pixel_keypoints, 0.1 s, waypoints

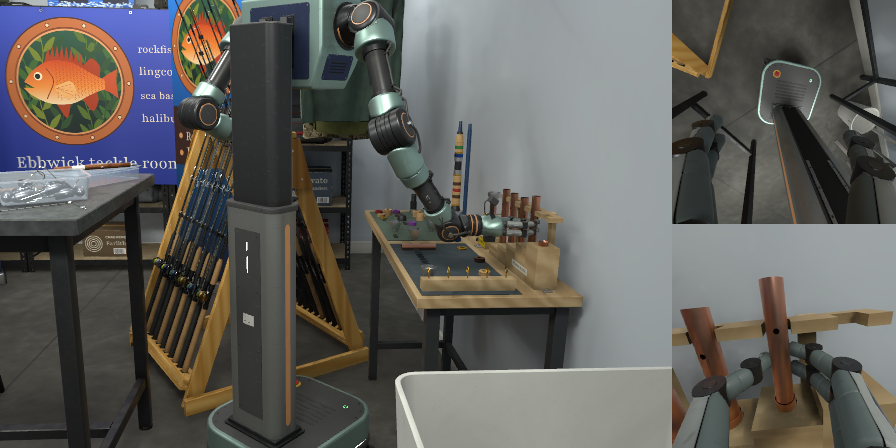R 537 3 1586, 100 -1 6, 6 27 -96, 15, tips 0 -20 144, 12 11 146, -12 12 146. L -197 -65 1985, 8 100 2, 85 -6 -53, 126, tips 0 75 145, 12 -74 147, -12 -74 147. Base. Camera 496, 1 -97 -22

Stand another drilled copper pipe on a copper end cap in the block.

R651502500692500496695504505t500527487i500479489m500478489 L439418500459468500425472500 B500500500
